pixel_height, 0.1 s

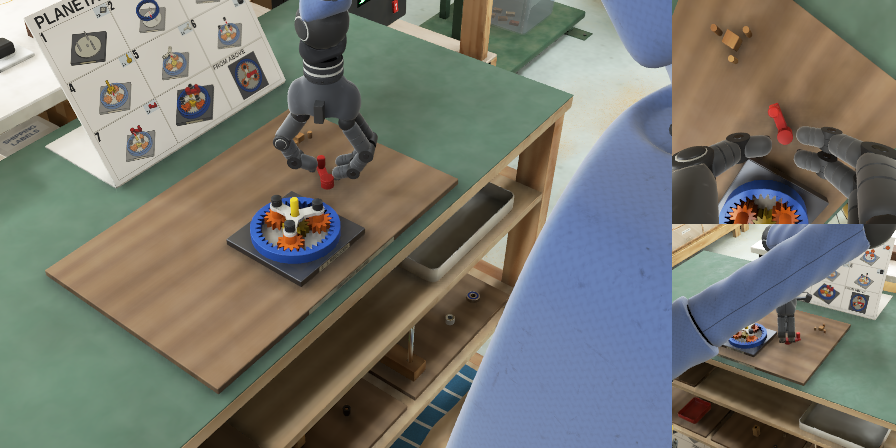R -31 883 1167, 0 100 0, 99 0 -17, 26, tips 0 -25 159, 15 23 160, -15 23 160. Camera 927, -1 65 76, 100 2 0

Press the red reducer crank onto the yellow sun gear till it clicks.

R325177029500500500495t500503500i500496500m500495500
